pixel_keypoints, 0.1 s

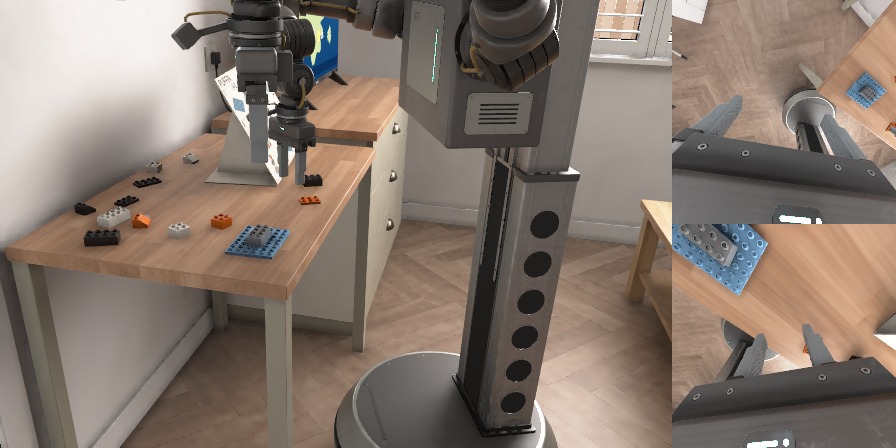R -97 -107 1295, -3 92 39, -63 -32 70, 50. L -102 -111 778, -2 92 40, -14 -40 91, 110. Base. Camera 516, 2 -92 -40

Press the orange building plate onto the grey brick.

R467344544472428540461414545 L419233501421355500423395500 B500500500
